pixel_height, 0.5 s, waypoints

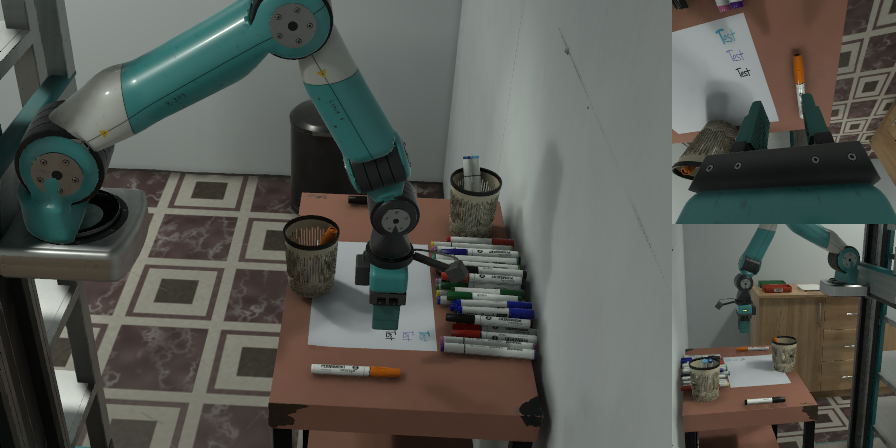R 93 838 1009, 0 100 0, -5 0 -100, 42. Camera 949, 1 56 83, 100 -2 0

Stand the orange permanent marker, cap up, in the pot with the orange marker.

R394341071500500500500
